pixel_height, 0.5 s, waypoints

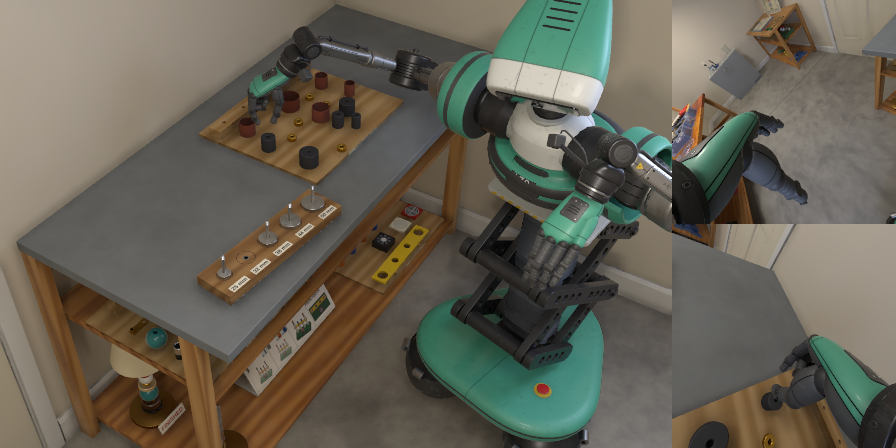R -166 1200 1719, -2 100 -1, -98 -3 -18, 12, tips 15 28 125, 15 67 126, 6 44 74, -10 40 66, -21 39 60. L 380 1028 1051, 0 100 0, 73 0 69, 96, tips 15 12 123, 21 -106 124, 4 -106 125, -13 -107 122, -28 -104 102. Base. Camera 1337, 0 67 74, 100 -1 0

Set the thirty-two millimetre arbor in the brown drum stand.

R280073142501512498499t500500500i500500500m500500501r500500500l500500500 L549260308 B500500500
